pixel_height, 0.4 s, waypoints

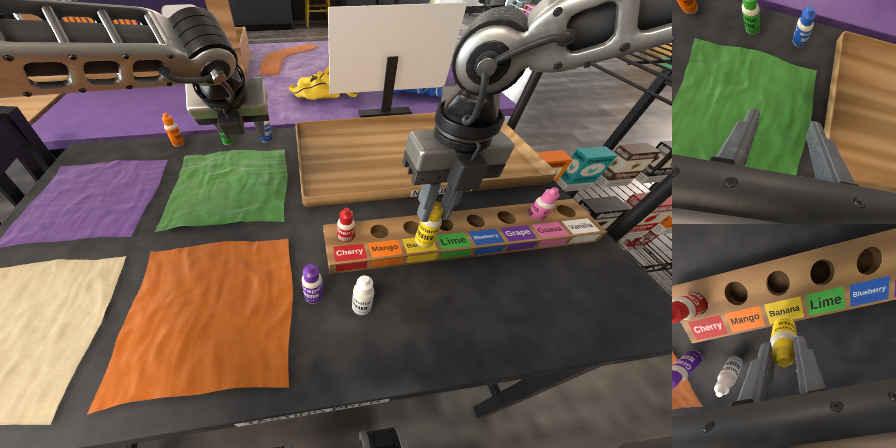R 145 300 296, 0 100 0, 99 0 14, 22. L -172 282 489, -9 82 57, 99 1 14, 51. Base. Head -8 48. Camera 429, 0 74 67, 100 0 0

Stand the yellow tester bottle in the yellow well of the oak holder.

R423190124501501500494 L243129147499500500500 B500500500 E499499
